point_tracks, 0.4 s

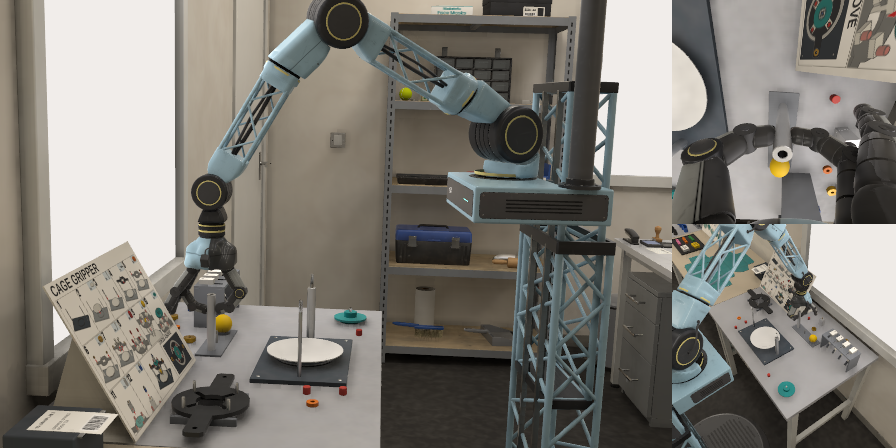R -284 201 1767, -4 99 15, -100 -4 4, 13, tips 0 -21 157, 30 99 175, 0 16 159, -30 98 175. Base. Camera 574, 3 -99 -15
0: (210.4, 259.5, 1.750)
1: (217.0, 311.7, 1.767)
2: (202.6, 311.0, 1.768)
3: (0.000, -0.021, 0.157)
4: (0.030, 0.099, 0.175)
5: (0.000, 0.016, 0.159)
6: (-0.030, 0.098, 0.175)
base: (0.000, 0.000, 0.000)

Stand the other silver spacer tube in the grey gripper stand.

0: (211.4, 234.3, 1.738)
1: (215.3, 286.9, 1.756)
2: (206.5, 286.5, 1.756)
3: (0.000, -0.007, 0.149)
4: (0.030, 0.098, 0.175)
5: (0.000, -0.010, 0.144)
6: (-0.030, 0.095, 0.176)
